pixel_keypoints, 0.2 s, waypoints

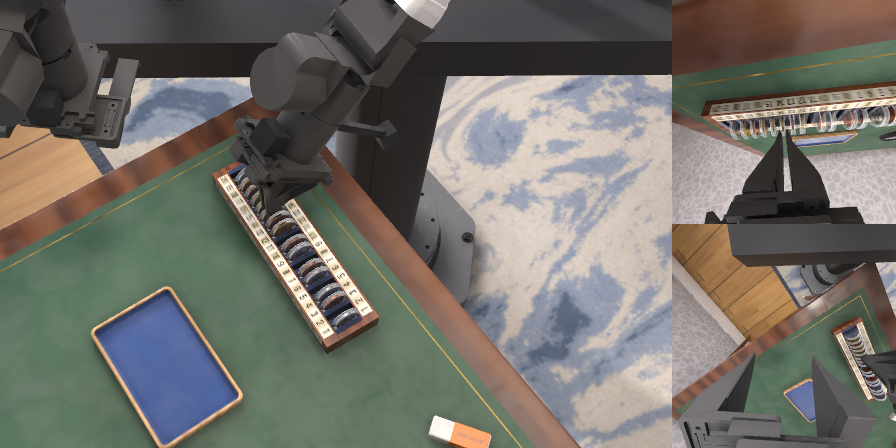R -260 -131 876, -4 48 88, 99 10 -1, 75. L -73 -23 946, -57 67 47, 53 74 -41, 5. Camera 858, 3 -50 -87

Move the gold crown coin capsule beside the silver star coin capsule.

R226197500 L495344486436470484428451482
